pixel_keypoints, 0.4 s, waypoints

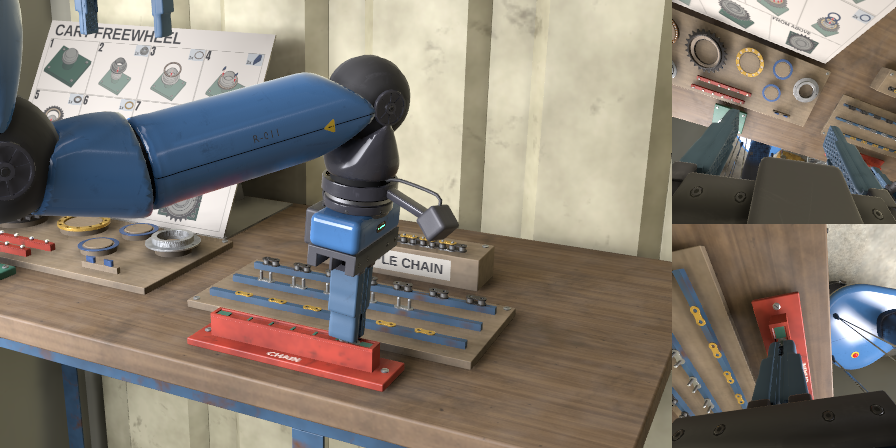R 11 97 893, -8 93 35, -46 28 -84, 3. L -266 -250 1165, 0 95 31, 95 10 -28, 94. Base. Camera 420, 0 -95 -31

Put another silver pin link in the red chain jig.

R522475500519638506503658493 L283100500 B500500500
